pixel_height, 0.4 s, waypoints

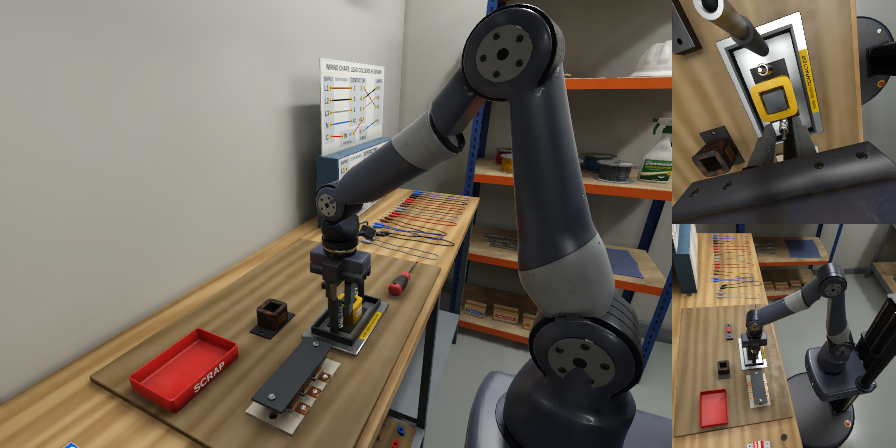R 5 411 611, 0 100 0, 89 0 -45, 26. Base. Camera 489, 0 36 93, 100 1 0

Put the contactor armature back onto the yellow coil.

R329280128500499500526 B500500500
